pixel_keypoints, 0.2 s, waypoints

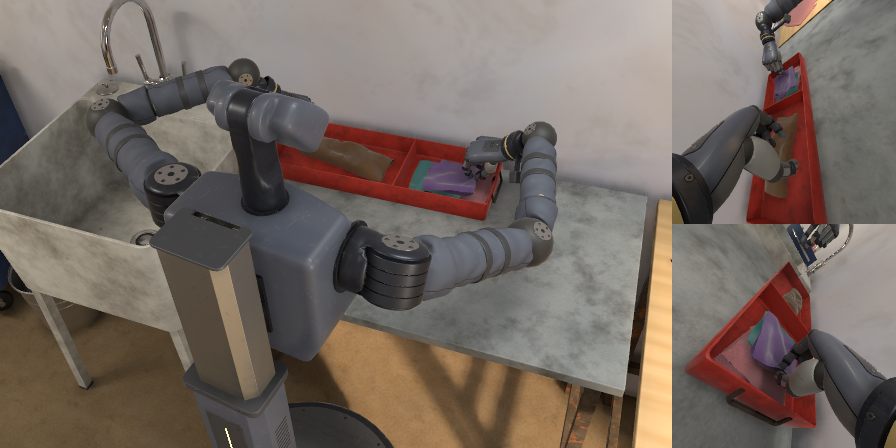R 340 -118 1704, -2 48 88, -92 -34 17, 0, tips 15 40 123, 16 56 124, 7 45 63, -10 43 56, -22 41 51. L -74 -202 1671, 15 66 73, -99 9 12, 24, tips 15 -20 124, 15 -74 125, 6 -43 74, -10 -40 66, -21 -39 59. Base. Camera 1141, -6 -73 -68

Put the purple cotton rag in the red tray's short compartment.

R646385501643430500632425501t500490501i499508501m500499509r500498508l501498505 L459315500458375500478372500t500500500i500500500m500499500r500500500l501500500 B500500500
